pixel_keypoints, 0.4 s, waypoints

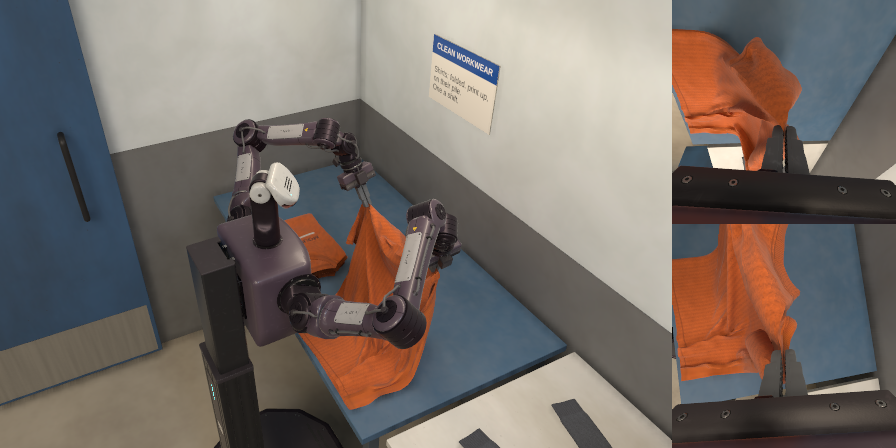R 273 118 1625, 3 50 87, 90 -40 20, 3. L 100 -70 1892, 37 86 35, 83 -48 30, 3. Base. Camera 2237, -1 -81 -58

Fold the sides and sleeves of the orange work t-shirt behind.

R593522481583551484587548484 L506403490522452488515458486 B500500500
